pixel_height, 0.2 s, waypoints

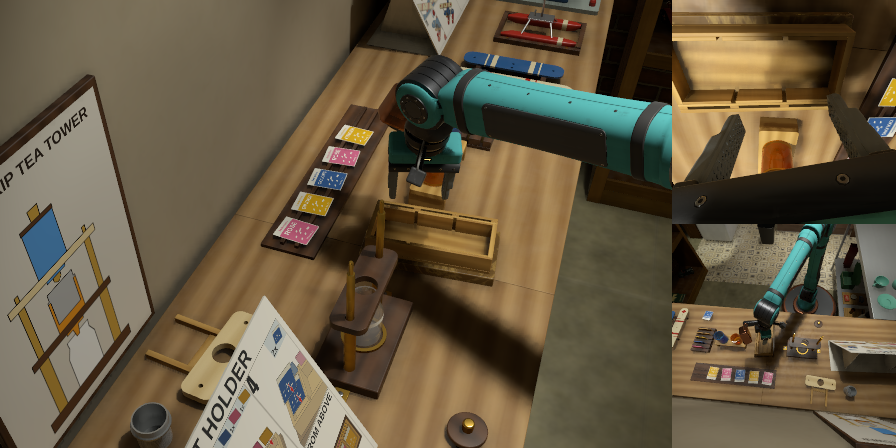R 137 778 946, 0 98 21, -100 0 2, 76. Base. Camera 918, 0 67 74, 100 0 0

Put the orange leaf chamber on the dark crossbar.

R425180137524489501500 B500500500
